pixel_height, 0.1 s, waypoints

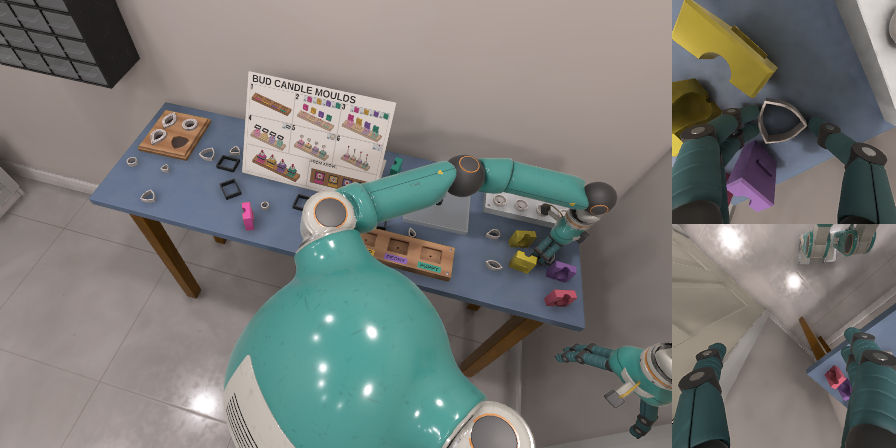R 478 718 142, 0 100 0, -53 0 85, 126, tips 0 -75 146, 12 74 147, -12 74 147. L 595 910 530, 1 100 0, 82 0 57, 54, tips 0 36 146, 12 -35 147, -12 -35 147. Base. Camera 929, 2 83 56, 100 -3 0

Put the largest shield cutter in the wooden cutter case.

R599389210 L547250020500500500480t500494499i500505500m500505500 B500500500
